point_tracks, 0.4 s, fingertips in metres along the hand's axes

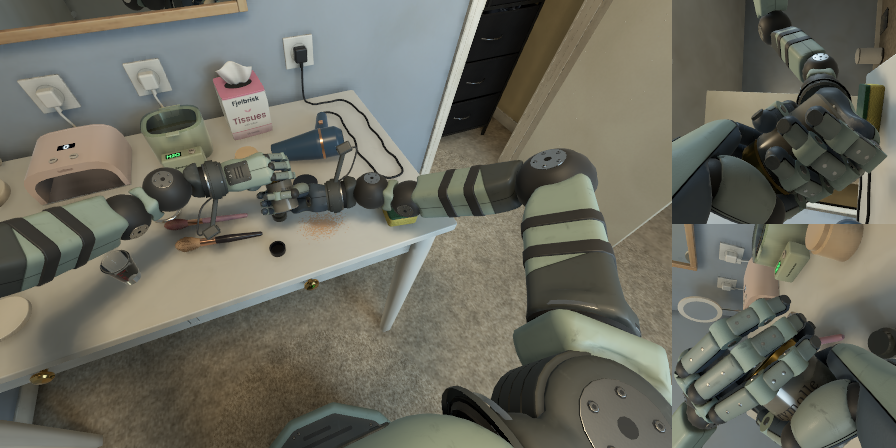R -129 -46 556, -76 17 -63, -64 0 77, 5, tips 15 27 101, 18 49 103, 4 40 102, -10 46 100. L -99 -94 594, 50 -16 85, -82 23 53, 6, tips 13 -28 102, 19 -53 103, 4 -40 102, -10 -46 102. Camera 541, 0 -61 -80
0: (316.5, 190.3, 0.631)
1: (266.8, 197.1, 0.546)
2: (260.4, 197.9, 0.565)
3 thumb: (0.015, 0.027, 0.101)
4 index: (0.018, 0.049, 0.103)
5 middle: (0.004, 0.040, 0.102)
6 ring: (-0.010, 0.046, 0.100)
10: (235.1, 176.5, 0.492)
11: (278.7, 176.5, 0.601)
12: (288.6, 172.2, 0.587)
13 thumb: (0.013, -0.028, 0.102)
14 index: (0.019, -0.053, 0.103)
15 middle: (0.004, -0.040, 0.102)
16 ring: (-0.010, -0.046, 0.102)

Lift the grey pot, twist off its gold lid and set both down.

0: (315.3, 190.4, 0.636)
1: (267.4, 196.6, 0.548)
2: (261.7, 197.6, 0.562)
3 thumb: (0.016, 0.051, 0.092)
4 index: (0.017, 0.038, 0.099)
5 middle: (0.004, 0.038, 0.100)
6 ring: (-0.010, 0.044, 0.100)
10: (232.2, 177.2, 0.496)
11: (281.0, 175.5, 0.598)
12: (288.1, 172.5, 0.586)
13 thumb: (0.017, -0.053, 0.091)
14 index: (0.017, -0.036, 0.098)
15 middle: (0.004, -0.038, 0.101)
